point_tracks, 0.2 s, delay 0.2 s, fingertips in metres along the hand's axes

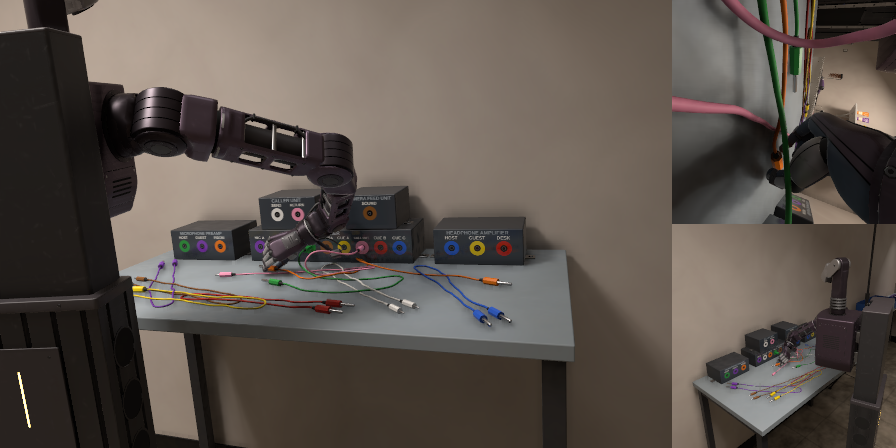R -155 104 1369, -45 54 71, -76 19 -62, 15, tips 13 20 104, 13 59 106, 5 37 62, -8 34 56, -18 33 49. Base. Camera 363, -8 -98 -19
0: (290.8, 240.3, 1.283)
1: (277.6, 264.0, 1.380)
2: (265.7, 267.3, 1.358)
3 thumb: (0.013, 0.020, 0.104)
4 index: (0.013, 0.059, 0.106)
5 middle: (0.005, 0.037, 0.062)
6 ring: (-0.008, 0.034, 0.056)
7 little: (-0.018, 0.033, 0.049)
base: (0.000, 0.000, 0.000)

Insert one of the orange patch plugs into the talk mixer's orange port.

0: (290.7, 240.3, 1.283)
1: (275.6, 264.5, 1.376)
2: (267.8, 266.7, 1.362)
3 thumb: (0.013, 0.030, 0.102)
4 index: (0.014, 0.048, 0.103)
5 middle: (0.005, 0.037, 0.061)
6 ring: (-0.008, 0.034, 0.054)
7 little: (-0.017, 0.033, 0.049)
